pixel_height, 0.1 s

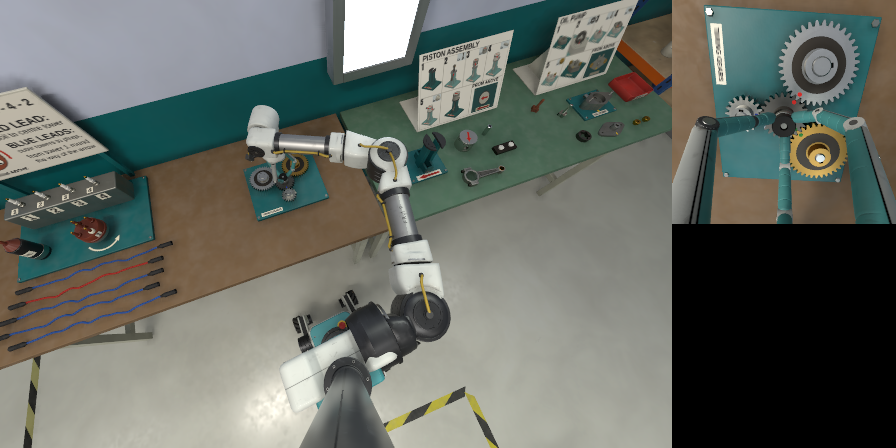R -210 886 539, -1 100 0, 11 0 99, 25, tips 0 -19 198, 17 8 198, -16 11 199. Base. Camera 958, 0 93 36, 100 0 0

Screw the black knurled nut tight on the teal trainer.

R282175073500512500485t501526491i462491484m528471483 B500500500
